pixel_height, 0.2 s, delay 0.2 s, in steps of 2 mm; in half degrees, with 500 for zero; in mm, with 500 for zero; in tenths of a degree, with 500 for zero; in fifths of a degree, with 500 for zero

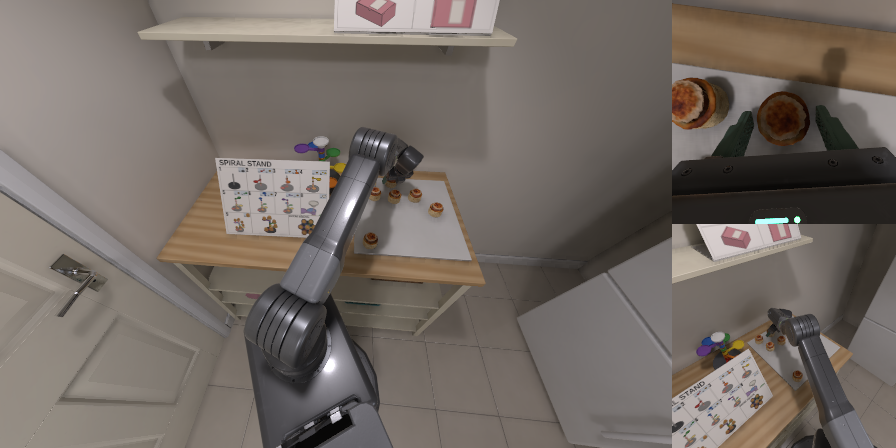R 270 699 857, -8 87 49, 99 0 16, 70. Base. Head -24 50. Camera 1578, 0 77 64, 100 0 0

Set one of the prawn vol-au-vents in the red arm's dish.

R391180439500500500497 B500500500 E500500
